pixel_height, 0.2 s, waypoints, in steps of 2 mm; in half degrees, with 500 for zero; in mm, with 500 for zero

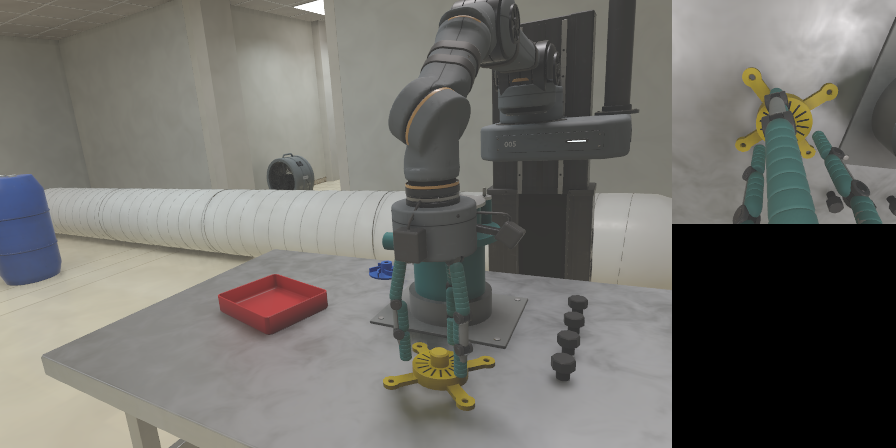R 107 307 524, 0 100 1, -37 -1 93, 72. Camera 1104, -2 23 97, 100 9 0

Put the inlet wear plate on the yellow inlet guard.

R438335408500501500540
